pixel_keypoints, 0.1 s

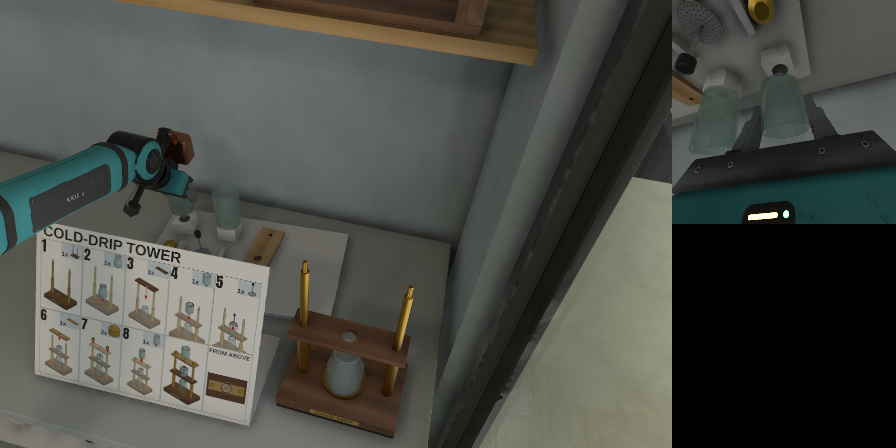R -355 -67 1190, 11 26 96, -96 -24 18, 55. Camera 1691, 5 -72 -69

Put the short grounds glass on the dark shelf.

R323419447361454452334443452
